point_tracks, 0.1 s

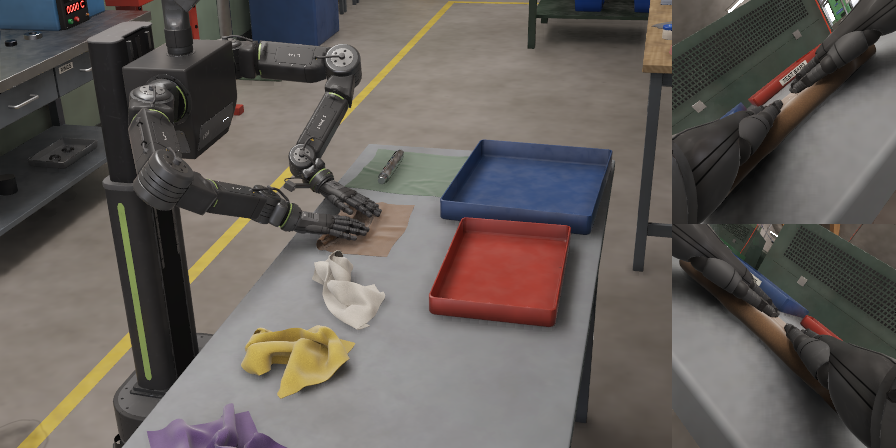R -6 51 2152, 40 77 50, 92 -35 -20, 26, tips 48 86 63, 22 120 81, 3 129 85, -15 123 80, -34 103 72. L 29 5 2245, 26 96 11, -75 13 65, 25, tips 47 -87 63, 23 -120 82, 3 -129 86, -15 -122 82, -34 -103 72. Base. Camera 1757, -5 -90 -43
0: (310.7, 204.6, 2.092)
1: (323.2, 248.5, 2.157)
2: (341.4, 241.6, 2.148)
3: (0.048, 0.086, 0.063)
4: (0.022, 0.120, 0.081)
5: (0.003, 0.129, 0.085)
6: (-0.015, 0.123, 0.080)
7: (-0.034, 0.103, 0.072)
10: (333.9, 177.0, 2.232)
11: (339.9, 226.4, 2.260)
12: (354.3, 223.9, 2.230)
13: (0.047, -0.087, 0.063)
14: (0.023, -0.120, 0.082)
15: (0.003, -0.129, 0.086)
16: (-0.015, -0.122, 0.082)
17: (-0.034, -0.103, 0.072)
base: (0.000, 0.000, 0.000)

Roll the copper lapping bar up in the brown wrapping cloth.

0: (315.0, 205.8, 2.091)
1: (326.9, 250.0, 2.155)
2: (345.6, 243.1, 2.146)
3: (0.048, 0.086, 0.064)
4: (0.022, 0.119, 0.082)
6: (-0.015, 0.123, 0.081)
7: (-0.033, 0.104, 0.071)
10: (337.6, 178.2, 2.230)
11: (343.4, 227.6, 2.259)
12: (358.2, 225.1, 2.229)
13: (0.046, -0.086, 0.065)
16: (-0.015, -0.121, 0.083)
